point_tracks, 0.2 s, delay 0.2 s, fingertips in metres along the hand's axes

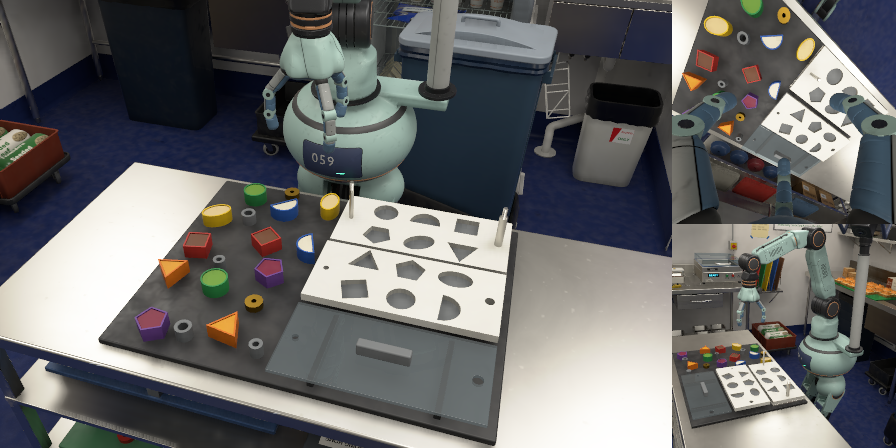R -34 -157 947, 1 79 61, 99 9 -13, 114, tips 0 -66 147, 56 32 147, -56 32 147. Base. Camera 711, 0 -79 -61
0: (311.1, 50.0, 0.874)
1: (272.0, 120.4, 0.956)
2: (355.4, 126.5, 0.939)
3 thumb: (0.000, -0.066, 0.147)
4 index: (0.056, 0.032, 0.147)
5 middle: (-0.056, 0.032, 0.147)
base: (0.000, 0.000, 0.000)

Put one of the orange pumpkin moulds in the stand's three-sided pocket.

0: (249.3, 100.0, 0.885)
1: (222.0, 170.2, 0.954)
2: (288.7, 167.5, 0.962)
3 thumb: (0.000, -0.055, 0.147)
4 index: (0.041, 0.023, 0.147)
5 middle: (-0.041, 0.023, 0.147)
